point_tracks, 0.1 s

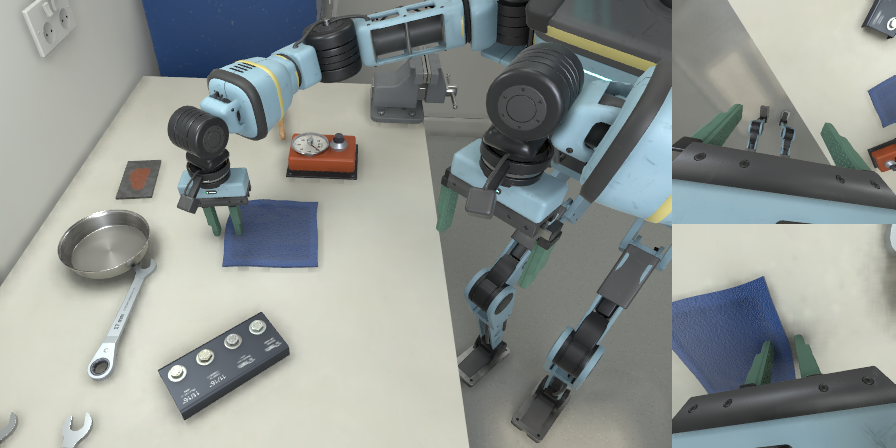R -200 7 918, 7 72 69, -100 4 5, 30. L 179 28 598, -1 72 70, -67 -52 52, 110. Camera 662, 1 -72 -70
0: (211.1, 175.9, 0.835)
1: (240.0, 226.3, 0.916)
2: (213.4, 227.4, 0.919)
10: (509.0, 167.3, 0.515)
11: (441.0, 218.5, 0.632)
12: (530.8, 277.8, 0.564)

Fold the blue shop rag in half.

0: (211.4, 177.7, 0.837)
1: (237.5, 228.0, 0.919)
2: (217.4, 228.8, 0.922)
10: (508.0, 167.7, 0.515)
11: (440.3, 218.8, 0.633)
12: (529.9, 278.1, 0.564)
